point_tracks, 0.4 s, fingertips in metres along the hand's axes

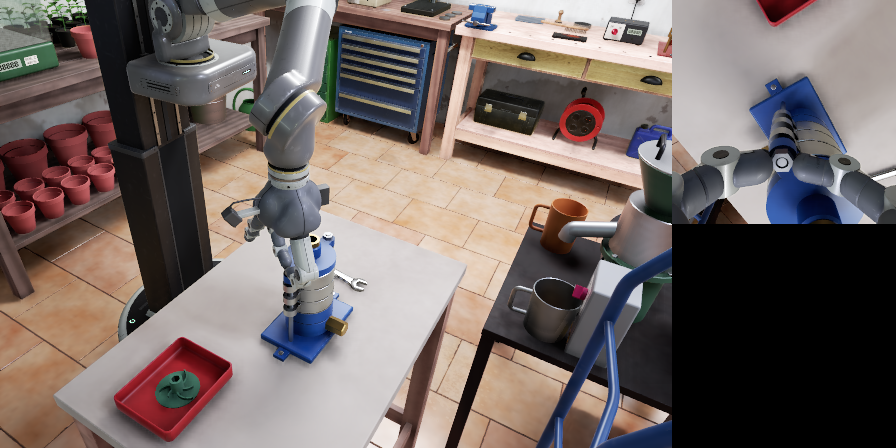R -77 78 803, -5 81 58, -45 -53 71, 14, tips 0 -21 157, 30 115 165, 0 17 159, -30 113 166. Camera 713, 5 -82 -58
0: (288.2, 210.2, 0.734)
1: (292.8, 276.3, 0.791)
2: (284.9, 263.9, 0.815)
3 thumb: (0.000, -0.021, 0.157)
4 index: (0.030, 0.115, 0.165)
5 middle: (0.000, 0.017, 0.159)
6 ring: (-0.030, 0.113, 0.166)

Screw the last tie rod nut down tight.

0: (287.8, 209.9, 0.733)
1: (298.9, 271.8, 0.800)
2: (277.7, 267.9, 0.806)
4 index: (0.030, 0.118, 0.163)
6 ring: (-0.030, 0.119, 0.163)
